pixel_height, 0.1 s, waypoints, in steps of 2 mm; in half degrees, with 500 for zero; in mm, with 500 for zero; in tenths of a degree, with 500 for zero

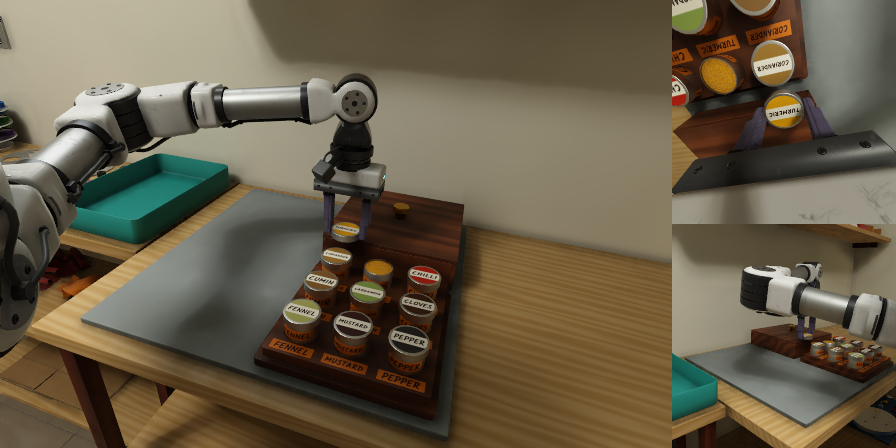R 35 341 614, 0 100 0, -95 0 30, 52. Base. Camera 1302, 2 48 88, 100 -5 0

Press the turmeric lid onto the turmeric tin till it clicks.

R372247480499501499483 B500500500
